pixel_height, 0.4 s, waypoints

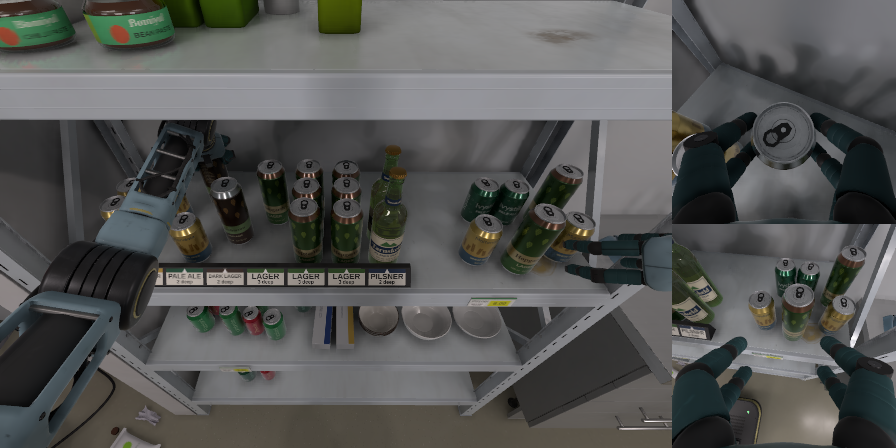R 402 348 280, -9 71 70, 99 0 14, 75, tips 19 -46 131, 19 46 131, -19 46 131, -19 -45 131. L -317 404 633, -29 72 63, 91 0 42, 52, tips 19 33 130, 19 -35 131, -19 -36 131, -19 35 131. Base. Head 0 45. Camera 555, 0 71 70, 100 0 0

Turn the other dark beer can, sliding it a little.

R603254207500499500500i500499500m500501500r500500500 L207155157500500500485t500483496i500528492m500529492r500472492 B500500500 E500500
